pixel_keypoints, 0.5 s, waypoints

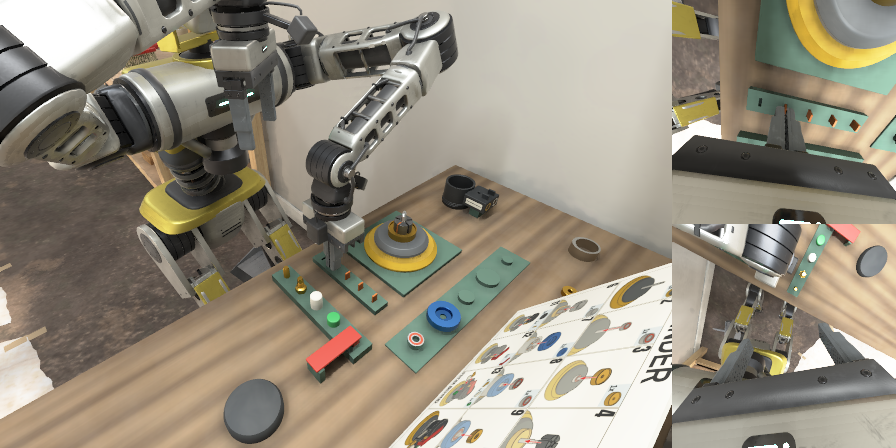R -115 -146 531, 1 78 63, -16 62 -77, 92. L -5 71 673, 1 78 63, 66 46 -59, 2. Base. Camera 1289, -1 -78 -63

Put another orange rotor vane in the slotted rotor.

R409220500 L515442469518526477511521468 B500500500
